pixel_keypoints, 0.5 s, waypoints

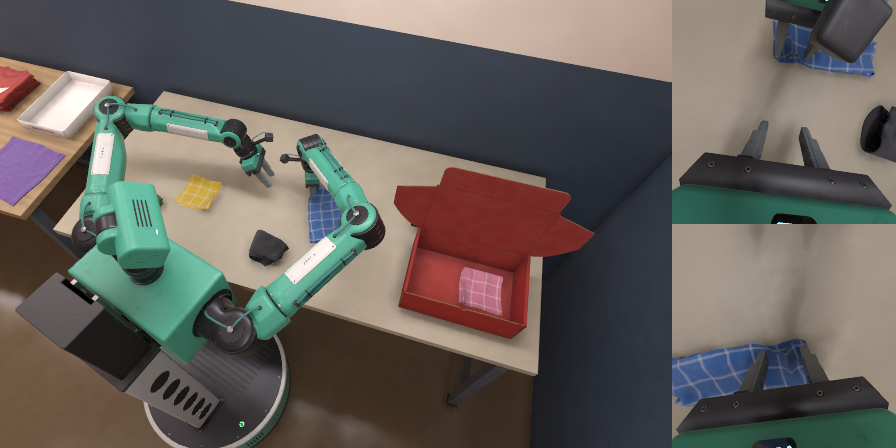R -82 -126 1473, -2 55 84, -5 -84 55, 47. L -233 -159 1447, 43 61 66, -7 76 -65, 46. Base. Camera 2019, 1 -54 -84

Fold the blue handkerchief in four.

R475414504476457506476439502 L413394500 B500500500
